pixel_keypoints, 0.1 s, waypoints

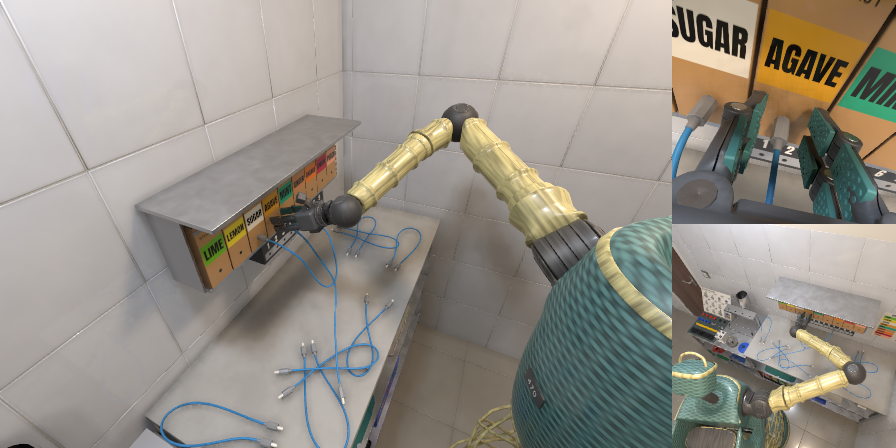R -163 -13 963, -82 8 57, 45 -53 72, 42. Base. Camera 919, -2 -82 -57

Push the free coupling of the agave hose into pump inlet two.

R487486475449500476461484478 B500500500
